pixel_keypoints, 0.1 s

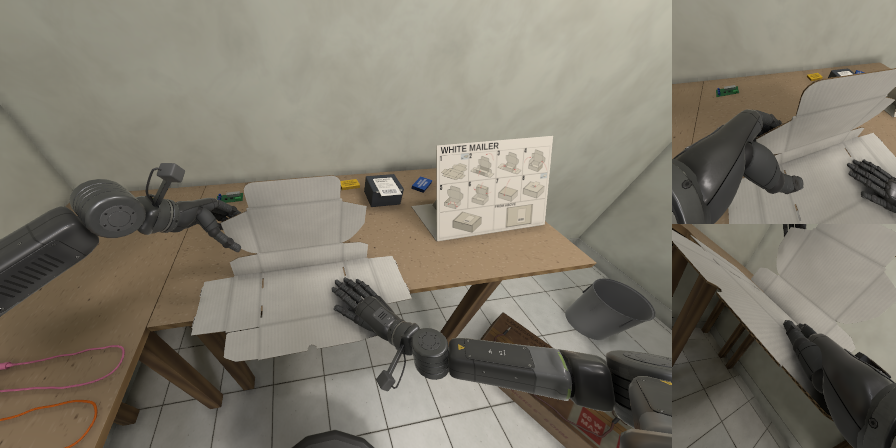R 51 256 655, -34 39 86, -57 -81 14, 28, tips 56 104 74, 27 142 98, 5 152 104, -18 143 99, -40 122 86. L -218 21 539, 62 58 53, 14 58 -80, 75, tips 15 -3 125, 21 -93 126, 4 -93 125, -12 -92 121, -28 -94 107. Base. Head -10 38. Camera 1350, 1 -74 -67

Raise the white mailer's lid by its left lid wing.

R539635512522649510515634509t500500501i499496505m498496504r500497504l499499502 L352474461391560457407504485t500509500i499489499m501486498r500490500l500494497 B500500500 E500500
